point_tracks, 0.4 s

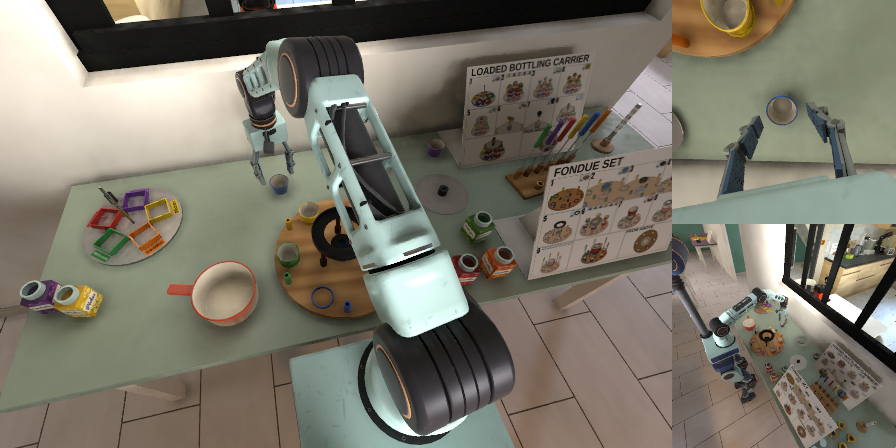R -177 -151 922, 1 57 82, -87 40 -27, 78. Base. Camera 750, 0 -56 -83
0: (267.4, 139.7, 0.823)
1: (290.0, 165.9, 0.935)
2: (259.3, 177.7, 0.909)
base: (0.000, 0.000, 0.000)

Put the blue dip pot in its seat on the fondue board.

0: (268.8, 142.6, 0.831)
1: (291.0, 168.1, 0.944)
2: (260.7, 180.0, 0.917)
